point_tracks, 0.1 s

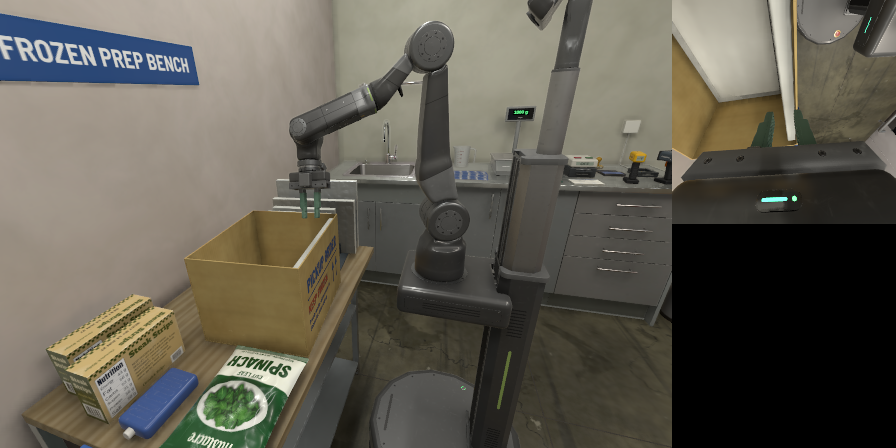R -73 -28 898, 3 100 3, 96 -2 -28, 28. Base. Camera 650, -5 -92 -38
0: (308.6, 171.6, 0.894)
1: (302.2, 213.4, 0.904)
2: (317.5, 213.0, 0.891)
base: (0.000, 0.000, 0.000)

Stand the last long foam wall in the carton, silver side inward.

0: (309.0, 162.1, 0.910)
1: (301.9, 203.1, 0.924)
2: (316.4, 203.0, 0.907)
